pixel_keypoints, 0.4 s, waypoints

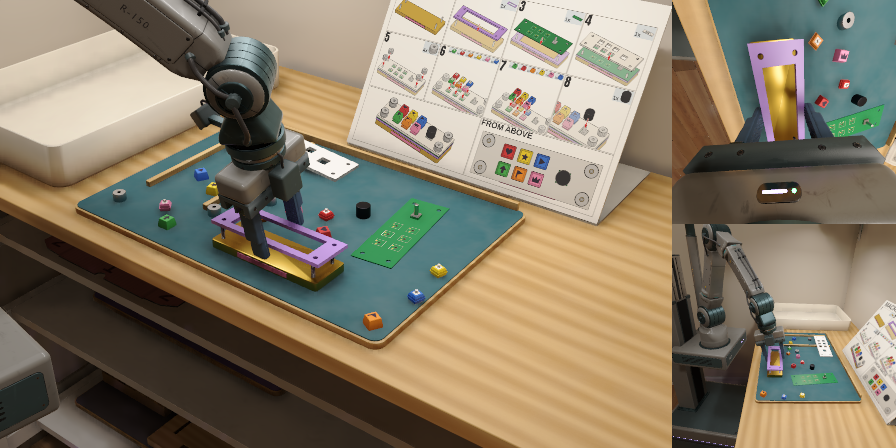R -72 10 1137, 14 74 66, 59 -60 55, 57. Camera 1428, 0 -86 -52

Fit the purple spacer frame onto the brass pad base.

R425403502425543503460491501
